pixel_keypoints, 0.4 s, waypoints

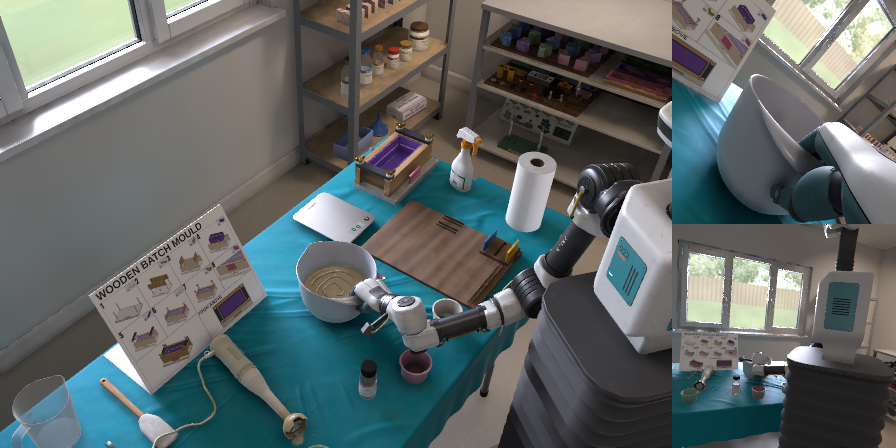R 58 215 1770, -25 43 87, -52 -82 25, 0, tips 16 42 124, 20 56 124, 5 55 126, -13 60 122, -27 84 109. Base. Camera 1434, 0 -74 -67

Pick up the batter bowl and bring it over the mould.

R535593495523621495519611495t504532482i500486494m500487494r500494498l500498501 B500500500
